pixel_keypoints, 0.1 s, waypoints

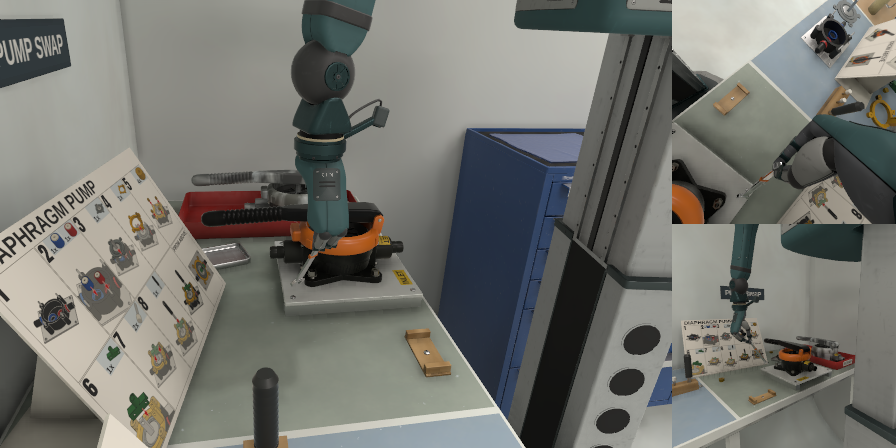R -19 22 692, -15 50 85, 11 87 -49, 0, tips 10 42 123, 17 50 124, 7 45 63. Base. Camera 478, 4 -92 -39

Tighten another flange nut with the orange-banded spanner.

R498453500485510501487532498t510522491i504479489m500500500 B500500499
